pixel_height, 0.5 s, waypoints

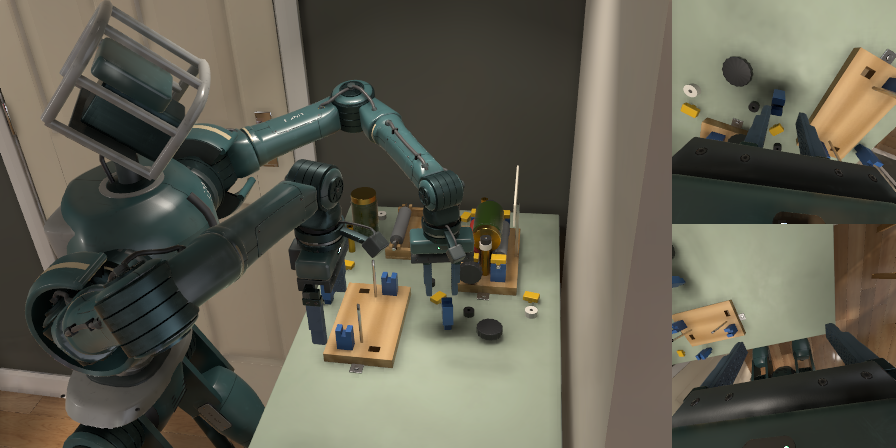R -72 687 861, 0 100 0, -23 0 -97, 110. L 119 860 1117, -1 100 0, -100 -1 5, 36. Base. Camera 957, -5 53 85, 100 9 0

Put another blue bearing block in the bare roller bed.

R329308271 L446293081500499499500 B500500500
